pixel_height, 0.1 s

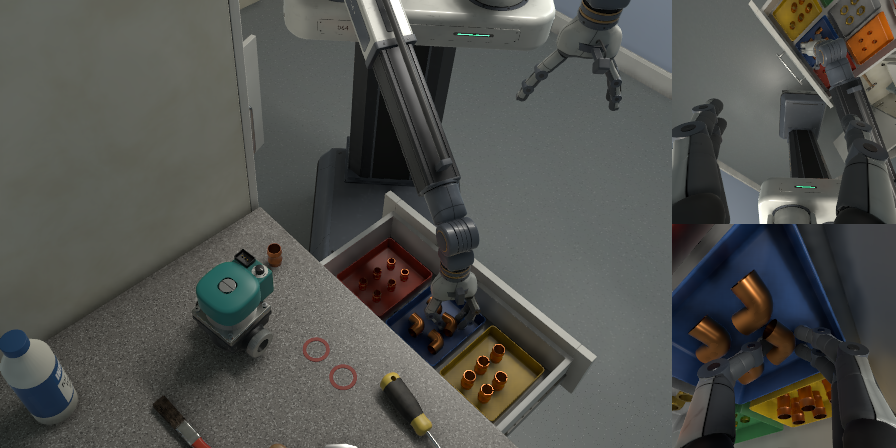R 277 1276 772, 9 98 -18, 98 -5 19, 23, tips 0 -21 145, 12 19 146, -12 20 146. L 404 750 890, 0 100 0, -100 0 6, 126, tips 0 75 145, 12 -74 147, -12 -74 147. Camera 1299, 2 78 63, 100 -2 0

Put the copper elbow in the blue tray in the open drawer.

R450321023500500500505t500496500i500503500m500503500 L568095550500500500500
